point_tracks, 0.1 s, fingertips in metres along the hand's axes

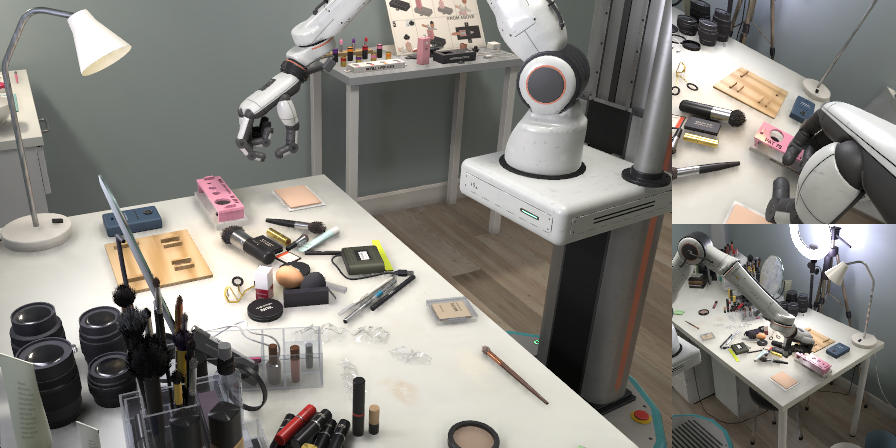R -146 -140 1595, 6 96 27, -91 16 -37, 9, tips 25 45 154, 25 88 156, 9 61 104, -14 57 93, -30 55 84. Base. Camera 1423, 0 -90 -44
0: (264.4, 105.7, 1.563)
1: (275.3, 159.1, 1.600)
2: (263.1, 160.8, 1.589)
3 thumb: (0.025, 0.045, 0.154)
4 index: (0.025, 0.088, 0.156)
5 middle: (0.009, 0.061, 0.104)
6 ring: (-0.014, 0.057, 0.093)
7 little: (-0.030, 0.055, 0.084)
base: (0.000, 0.000, 0.000)

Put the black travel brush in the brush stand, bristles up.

0: (264.3, 105.7, 1.563)
1: (275.5, 159.1, 1.600)
2: (263.0, 160.8, 1.589)
3 thumb: (0.024, 0.044, 0.154)
4 index: (0.025, 0.089, 0.156)
5 middle: (0.009, 0.061, 0.105)
6 ring: (-0.014, 0.057, 0.094)
7 little: (-0.030, 0.056, 0.084)
base: (0.001, 0.000, 0.000)
